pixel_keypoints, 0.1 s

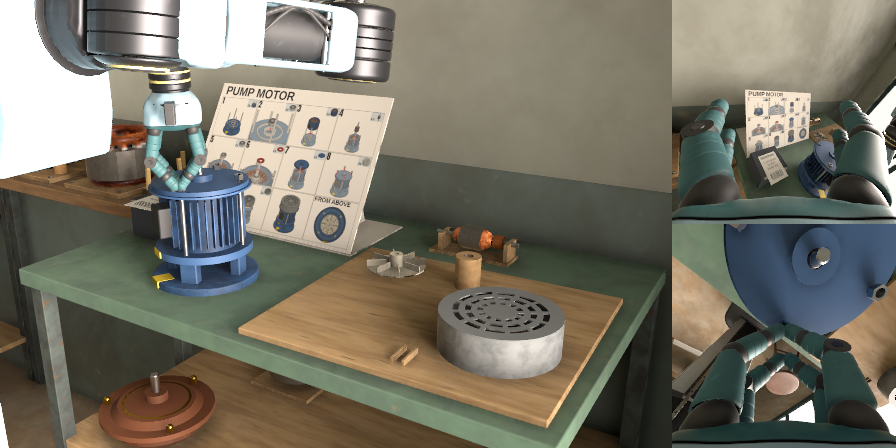R -237 -67 1089, 1 95 32, 99 -6 13, 0, tips 19 -5 130, 19 7 130, -19 5 130, -19 -5 130. L -515 -355 1290, 93 -6 35, 35 -2 -94, 112, tips 19 66 131, 19 -66 131, -19 -66 131, -19 66 131. Base. Camera 472, -1 -95 -32

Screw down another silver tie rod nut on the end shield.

R329316503331434508341437497t499514493i500479488m500480489r500520489 L142197500211185500213216500 B500500500
